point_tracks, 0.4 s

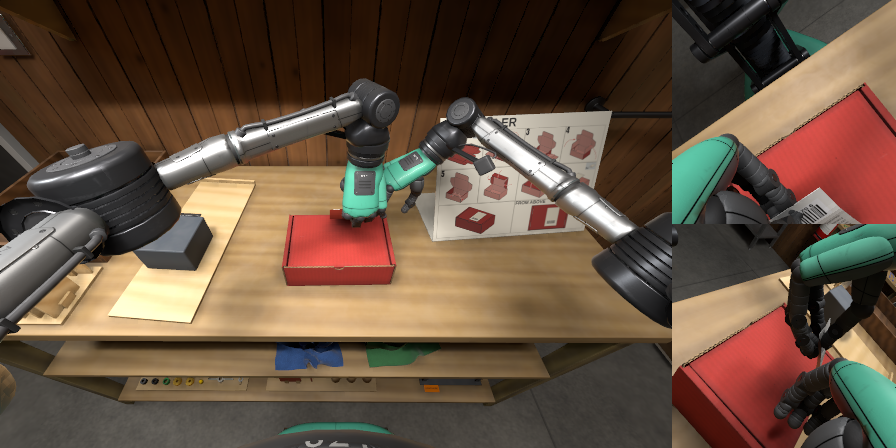R 129 -31 593, -4 66 75, -97 17 -19, 38, tips 15 21 125, 21 73 125, 4 73 125, -13 74 121, -27 76 109. L 26 -29 543, -7 20 98, -4 -98 20, 0, tips 15 -40 123, 21 -49 125, 5 -50 124, -13 -47 122, -27 -49 109. Base. Head 0 45. Camera 1402, 0 -69 -73
0: (405.8, 164.5, 0.503)
1: (405.0, 206.9, 0.599)
2: (381.0, 211.0, 0.587)
3: (0.015, 0.021, 0.125)
4: (0.021, 0.073, 0.125)
5: (0.004, 0.073, 0.125)
6: (-0.013, 0.074, 0.121)
7: (-0.027, 0.076, 0.109)
10: (356.3, 190.2, 0.426)
11: (347.3, 204.2, 0.545)
12: (347.7, 213.7, 0.541)
13: (0.015, -0.040, 0.123)
14: (0.021, -0.049, 0.125)
15: (0.005, -0.050, 0.124)
16: (-0.013, -0.047, 0.122)
17: (-0.027, -0.049, 0.109)
base: (0.000, 0.000, 0.000)
head: (-0.002, 0.778)

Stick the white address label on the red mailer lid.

0: (390.7, 166.4, 0.507)
1: (392.8, 208.2, 0.603)
2: (368.7, 212.4, 0.592)
7: (-0.027, 0.075, 0.109)
10: (356.3, 212.7, 0.430)
11: (347.3, 221.6, 0.550)
12: (347.8, 231.2, 0.546)
13: (0.020, -0.072, 0.106)
14: (0.019, -0.028, 0.114)
15: (0.005, -0.038, 0.117)
